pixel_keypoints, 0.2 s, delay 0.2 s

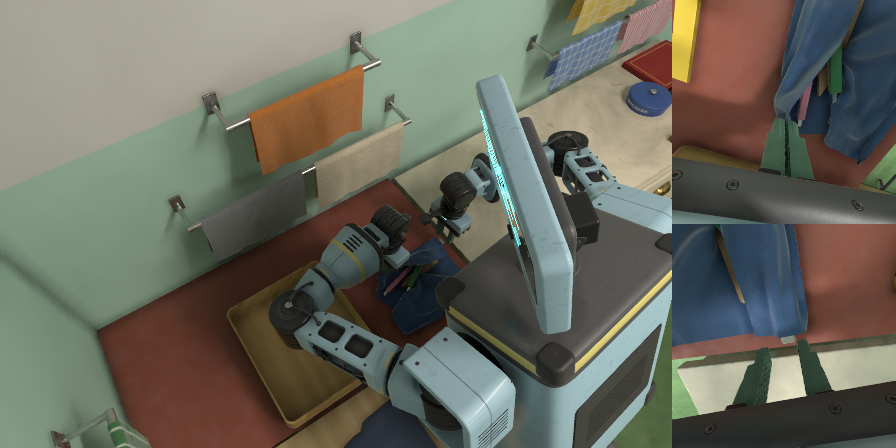R 313 32 1372, 3 56 83, -61 -65 46, 30. L 131 118 1279, 3 56 83, 66 61 -44, 2. Base. Camera 1220, -3 -55 -83

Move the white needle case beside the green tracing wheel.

R613487521611529520600513520 L550529500552570499544559501 B500500500
